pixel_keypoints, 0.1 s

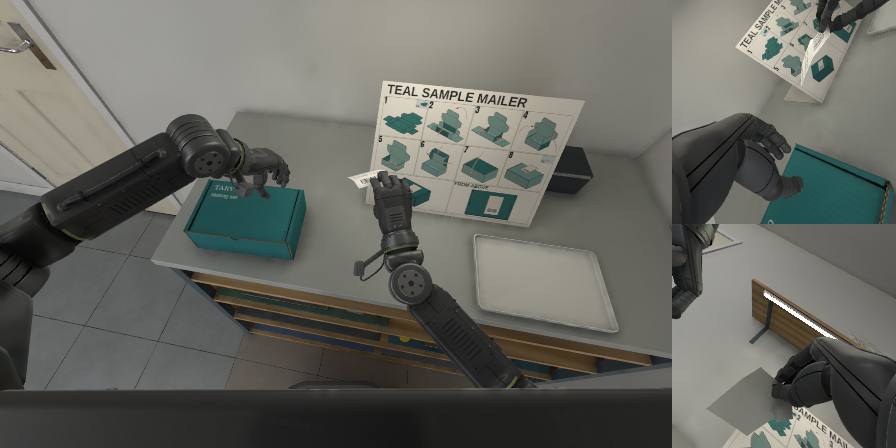R 78 -78 573, -12 -60 79, -12 -78 -61, 0, tips 12 36 105, 18 44 105, 3 45 105, -10 38 101, -23 42 91. L -129 -74 613, 0 54 84, -64 65 -41, 30, tips 12 -18 105, 18 -61 105, 4 -61 105, -10 -61 103, -23 -63 92. Base. Head 0 57. Camera 647, -1 -54 -84

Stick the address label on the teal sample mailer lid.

R549492500534444500534431500t502511496i499491496m500496498r500500500 L419381504425456504442435503t500501500i500500500m500499500r500500500l500500500 B502541479 E500500
